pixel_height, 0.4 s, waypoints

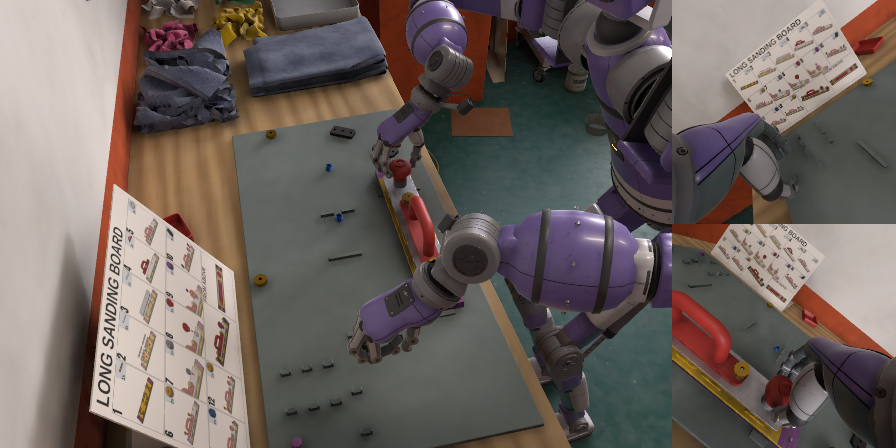R 76 826 1010, 0 100 0, -95 0 -30, 40, tips 11 18 124, 25 72 125, 7 73 125, -10 40 62. L 23 756 519, 0 100 0, 98 0 19, 38, tips 15 -20 124, 24 -73 125, 6 -73 125, -10 -40 66. Base. Camera 915, -5 70 72, 100 7 0

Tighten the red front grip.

R398165090500519500485t507518497i498492498m500492498r500501496 L387347160t500500500i500500500m500500500r500500500 B500500500
